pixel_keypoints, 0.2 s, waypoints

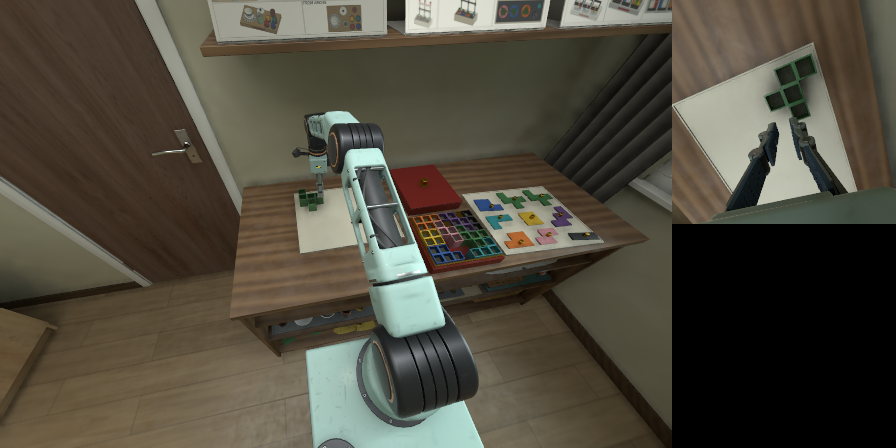R -65 -140 935, 0 64 77, -7 -77 64, 22. Base. Camera 733, 0 -64 -77

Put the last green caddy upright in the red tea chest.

R474413510476454510475444509 B500500500
